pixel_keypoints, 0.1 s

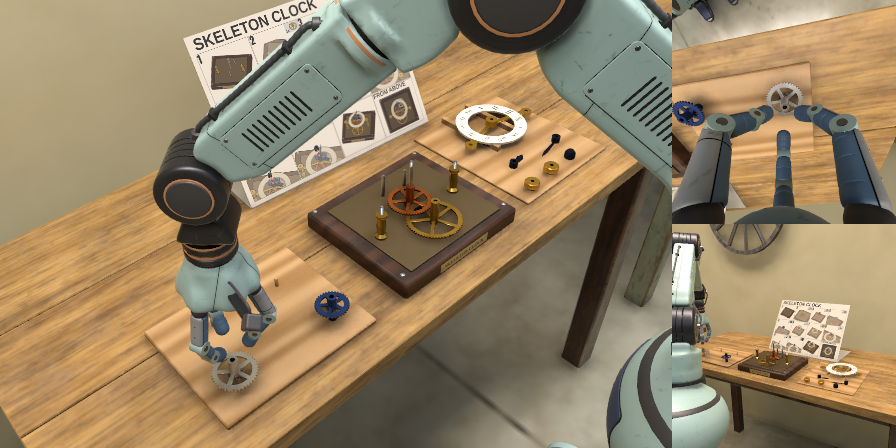R -132 141 845, 3 75 66, -100 4 -1, 29, tips 0 -23 147, 19 11 147, -20 11 147. Base. Camera 758, -3 -75 -66

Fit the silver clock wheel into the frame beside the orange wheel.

R381581514415679512373681512i500500500m500500500 B500500500
